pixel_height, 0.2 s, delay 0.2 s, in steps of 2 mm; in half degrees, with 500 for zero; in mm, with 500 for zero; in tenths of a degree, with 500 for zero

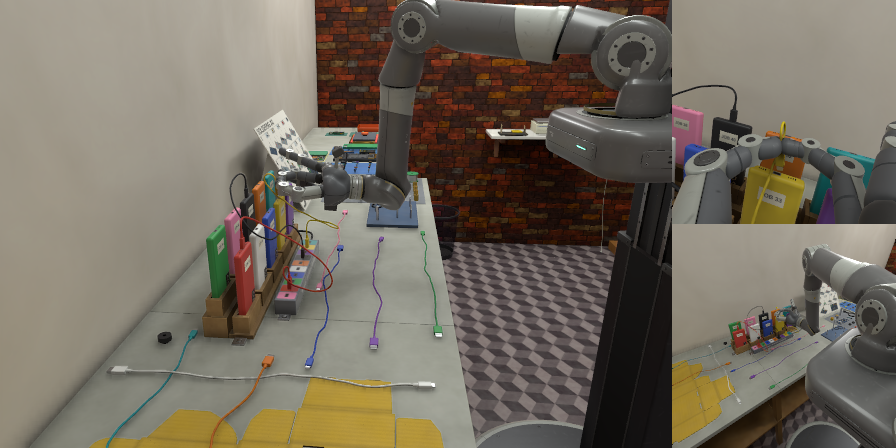R -146 334 1208, -99 -12 -10, -9 -15 98, 0, tips 0 -14 158, 30 126 156, 0 5 161, -30 127 155. Base. Camera 1338, 0 34 94, 100 1 0

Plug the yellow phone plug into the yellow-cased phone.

R276177507500500496500t500507495i500500500m500489493r500500500 B500500500
